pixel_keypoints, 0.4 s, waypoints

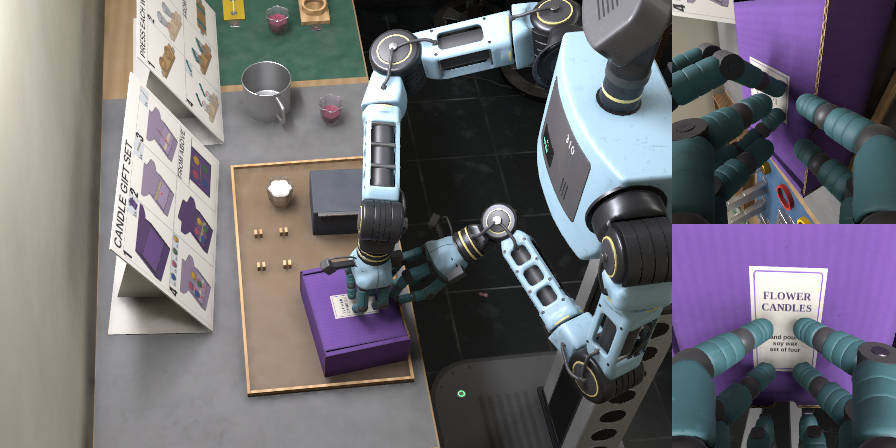R 50 134 1894, -10 63 77, -25 -76 59, 12, tips 18 -15 131, 19 14 131, -19 14 131, -19 -14 131. L 112 113 1895, -82 51 27, 50 41 76, 15, tips 19 16 132, 19 -16 131, -19 -15 131, -19 15 131. Base. Camera 1663, 2 -62 -79

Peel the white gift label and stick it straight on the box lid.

R524510487520592483511553492t500487500i500514500m500514500r500486500 L628574469576629477560609467t500512499i500487500m500487500r500513500 B500500500
